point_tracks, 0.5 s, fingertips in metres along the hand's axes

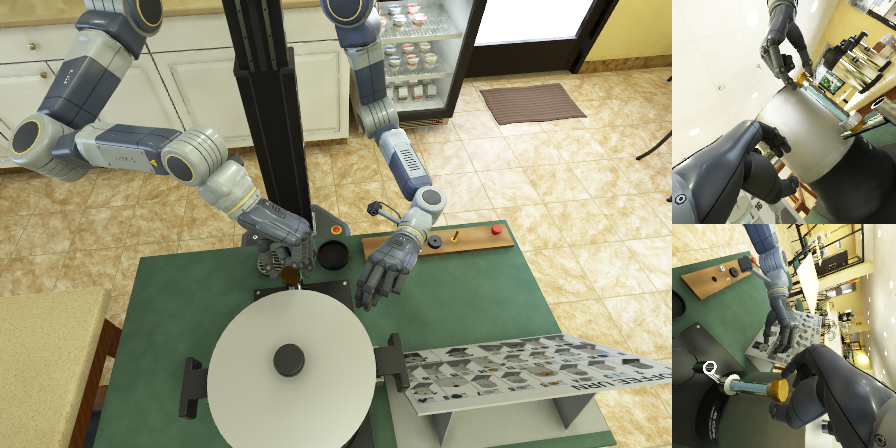R -77 81 594, 4 91 40, 100 -6 3, 24, tips 14 20 124, 15 74 125, 6 43 74, -9 41 64, -22 39 59. L 63 145 660, -31 95 7, 45 9 89, 35, tips 15 -21 124, 24 -71 126, 7 -72 125, -10 -40 66, -21 -39 60. Base. Camera 807, -2 -59 -81
0: (282.6, 204.3, 0.545)
1: (276.7, 271.4, 0.593)
2: (302.5, 269.8, 0.594)
3 thumb: (0.014, 0.020, 0.124)
4 index: (0.015, 0.074, 0.125)
5 middle: (0.006, 0.043, 0.074)
6 ring: (-0.009, 0.041, 0.064)
7 little: (-0.022, 0.039, 0.059)
10: (389.2, 239.7, 0.652)
11: (373.8, 298.4, 0.685)
12: (363.0, 301.5, 0.636)
13 thumb: (0.015, -0.021, 0.124)
14 index: (0.024, -0.071, 0.126)
15 middle: (0.007, -0.072, 0.125)
16 ring: (-0.010, -0.040, 0.066)
17 little: (-0.021, -0.039, 0.060)
base: (0.000, 0.000, 0.000)

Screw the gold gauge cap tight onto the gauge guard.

0: (252.4, 216.2, 0.531)
1: (278.9, 281.0, 0.581)
2: (297.6, 263.3, 0.601)
3 thumb: (0.014, 0.019, 0.124)
4 index: (0.015, 0.073, 0.125)
5 middle: (0.006, 0.044, 0.073)
6 ring: (-0.010, 0.041, 0.066)
7 little: (-0.021, 0.039, 0.059)
10: (389.4, 239.8, 0.652)
11: (374.2, 298.4, 0.685)
12: (363.3, 301.6, 0.636)
16 ring: (-0.010, -0.040, 0.065)
17 little: (-0.022, -0.039, 0.059)
